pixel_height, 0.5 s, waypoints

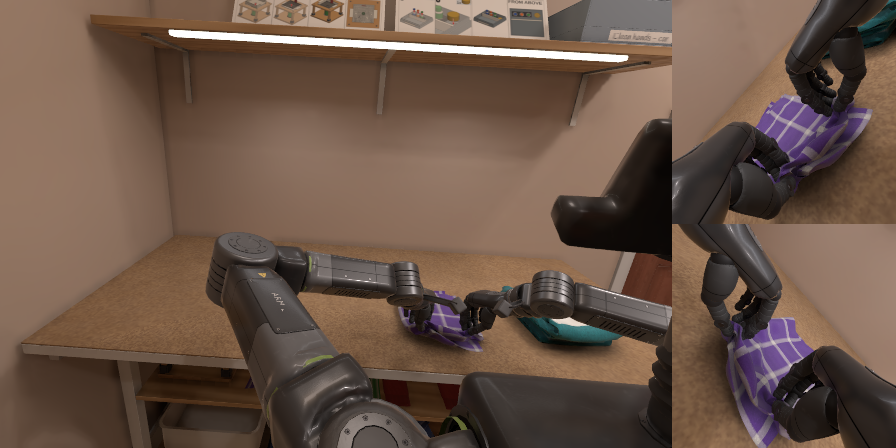R 350 469 673, -9 98 18, -44 -20 87, 0, tips 17 43 122, 21 58 125, 3 57 124, -12 54 122, -27 56 109. L 232 470 679, 10 98 17, -52 20 -83, 0, tips 16 -44 121, 21 -59 124, 4 -57 124, -13 -55 122, -28 -57 109. Base. Camera 510, 2 31 95, 100 -6 0

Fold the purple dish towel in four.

R471321058504502502500t501513495i500488496m501495498r500499500l500499500 L421318058504497498500t501489495i499509497m500503499r500499500l500500500 B500500500
